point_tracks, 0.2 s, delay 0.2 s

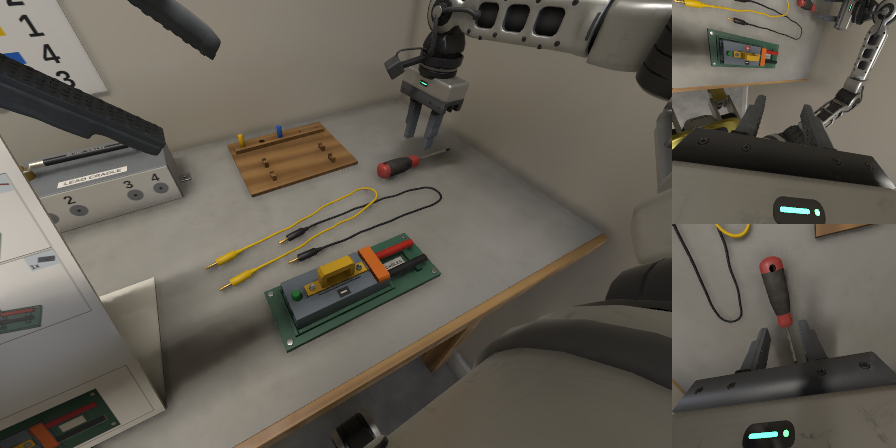R 166 -175 578, -6 70 71, -50 -64 59, 40. L -89 -72 147, 63 25 74, 63 -72 -30, 50. Base. Head -30 47. Camera 374, 0 -68 -73
0: (435.5, 72.2, 0.493)
1: (427.5, 143.2, 0.560)
2: (407.5, 129.5, 0.596)
10: (-471.3, -273.7, 0.058)
11: (194.2, 19.8, 0.137)
12: (132.7, 138.1, 0.157)
base: (0.000, 0.000, 0.000)
head: (-0.528, 0.822)

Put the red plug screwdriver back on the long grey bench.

0: (438.9, 56.1, 0.474)
1: (430.3, 131.6, 0.542)
2: (409.5, 118.2, 0.577)
10: (-468.9, -271.9, 0.059)
11: (194.2, 20.0, 0.137)
12: (132.8, 138.1, 0.157)
head: (-0.528, 0.821)
